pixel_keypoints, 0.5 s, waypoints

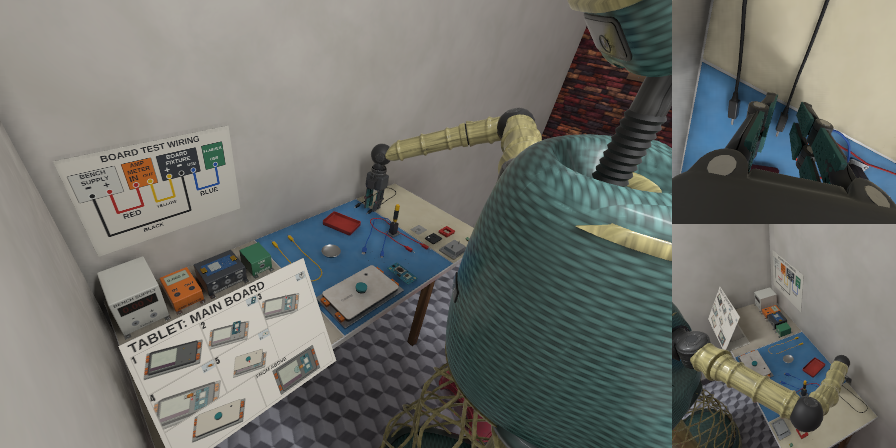R 161 -85 1520, -10 84 53, 78 40 -48, 29. Base. Camera 853, 4 -81 -59

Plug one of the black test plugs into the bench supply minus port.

R540437506531470506540477506 B500500500
